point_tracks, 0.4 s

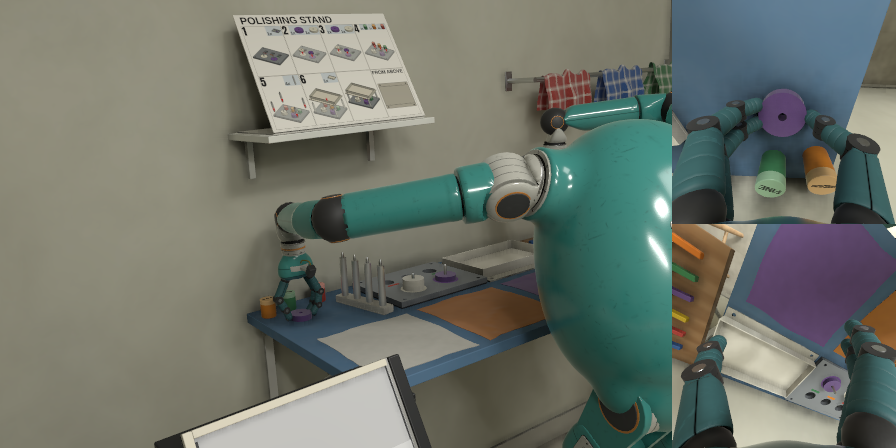R 586 -39 1758, 7 98 21, -39 22 -89, 126, tips 0 -75 146, 12 74 147, -12 74 147. L -87 212 1595, 9 97 21, -85 19 -49, 44, tips 0 31 145, 12 -30 146, -12 -31 146. Base. Camera 558, -7 -97 -21
0: (553.7, 164.1, 1.734)
1: (556.3, 203.4, 1.824)
2: (551.1, 214.2, 1.693)
3: (0.000, -0.075, 0.146)
4: (0.012, 0.074, 0.147)
5: (-0.012, 0.074, 0.147)
10: (294.1, 262.8, 1.569)
11: (287.3, 313.6, 1.579)
12: (310.6, 306.9, 1.611)
13: (0.000, 0.031, 0.145)
14: (0.012, -0.030, 0.146)
15: (-0.012, -0.031, 0.146)
base: (0.000, 0.000, 0.000)

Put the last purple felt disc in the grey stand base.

0: (553.7, 164.0, 1.734)
1: (556.3, 203.3, 1.823)
2: (551.1, 214.1, 1.693)
10: (299.4, 248.7, 1.551)
11: (295.3, 299.3, 1.565)
12: (313.3, 294.4, 1.589)
13: (0.000, 0.022, 0.143)
14: (0.012, -0.023, 0.145)
15: (-0.012, -0.024, 0.145)
